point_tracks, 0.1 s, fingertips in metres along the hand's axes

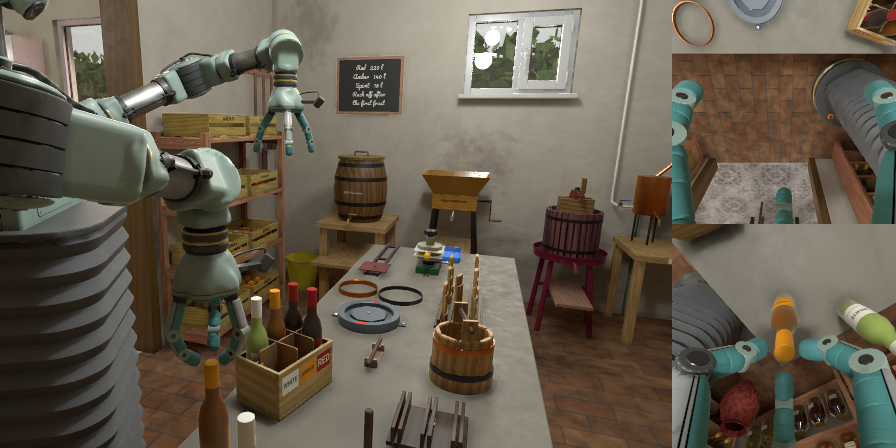R -177 180 634, -2 98 21, 12 22 -97, 31, tips 0 -24 146, 20 12 145, -19 11 146. L -128 -192 1144, -2 98 22, 20 21 -96, 142, tips 0 82 147, 71 -41 147, -71 -41 147. Base. Camera 536, 2 -98 -22
0: (206.1, 269.1, 0.608)
1: (212.4, 341.9, 0.658)
2: (206.8, 359.5, 0.609)
3 thumb: (0.000, -0.024, 0.146)
4 index: (0.020, 0.012, 0.145)
5 middle: (-0.019, 0.011, 0.146)
10: (284.5, 98.6, 1.118)
11: (288.1, 149.4, 1.066)
12: (281.9, 145.9, 1.221)
13 thumb: (0.000, 0.082, 0.147)
14 index: (0.071, -0.041, 0.147)
15 middle: (-0.071, -0.041, 0.147)
base: (0.000, 0.000, 0.000)

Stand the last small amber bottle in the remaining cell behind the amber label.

0: (206.9, 286.0, 0.613)
1: (212.2, 360.3, 0.654)
2: (208.8, 371.8, 0.624)
3 thumb: (0.000, -0.018, 0.144)
4 index: (0.013, 0.007, 0.142)
5 middle: (-0.012, 0.007, 0.143)
10: (284.7, 98.7, 1.118)
11: (288.2, 149.4, 1.066)
12: (282.0, 146.0, 1.221)
